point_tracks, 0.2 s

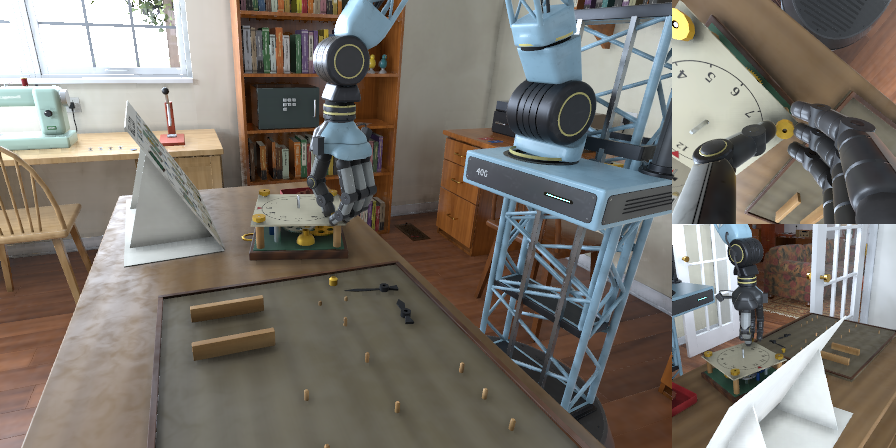R 3 -30 855, -2 93 38, 76 26 -59, 21, tips 0 -22 175, 30 17 177, 0 22 178, -30 17 177. Base. Camera 396, 2 -93 -38
0: (337.7, 148.6, 0.810)
1: (328.7, 205.8, 0.867)
2: (344.3, 210.6, 0.843)
3: (0.000, -0.022, 0.175)
4: (0.030, 0.017, 0.177)
5: (0.000, 0.022, 0.178)
6: (-0.030, 0.017, 0.177)
base: (0.000, 0.000, 0.000)

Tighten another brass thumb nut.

0: (337.9, 148.4, 0.809)
1: (333.7, 206.0, 0.865)
2: (339.2, 210.2, 0.843)
3: (0.000, -0.015, 0.173)
4: (0.030, 0.016, 0.176)
5: (0.000, 0.015, 0.176)
6: (-0.030, 0.016, 0.176)
